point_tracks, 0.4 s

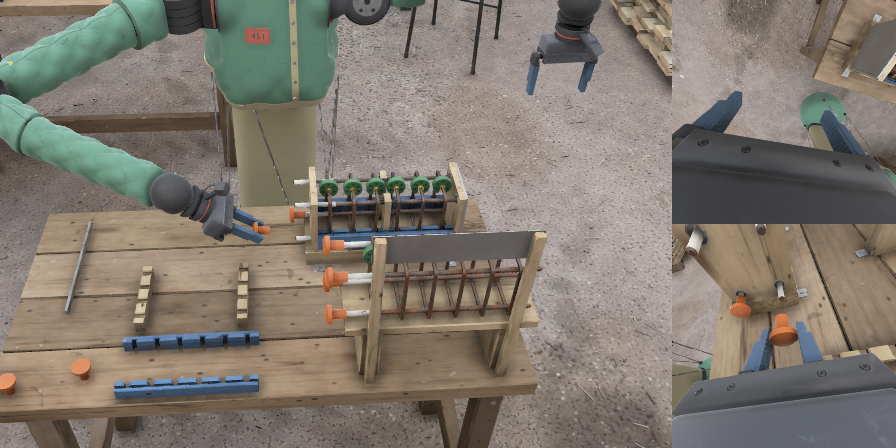R -176 16 1566, 81 38 44, 7 68 -73, 35. L 491 -305 1561, -2 73 68, -99 7 -10, 110. Base. Camera 1154, 2 -74 -68
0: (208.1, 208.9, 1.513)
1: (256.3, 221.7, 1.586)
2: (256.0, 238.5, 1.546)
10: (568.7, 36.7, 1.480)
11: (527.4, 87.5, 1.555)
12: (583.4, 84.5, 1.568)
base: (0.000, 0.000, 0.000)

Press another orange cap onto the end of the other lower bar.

0: (223.0, 219.4, 1.534)
1: (271.7, 234.6, 1.589)
2: (271.8, 240.7, 1.574)
10: (568.8, 36.9, 1.480)
11: (527.5, 87.7, 1.555)
12: (583.6, 84.7, 1.568)
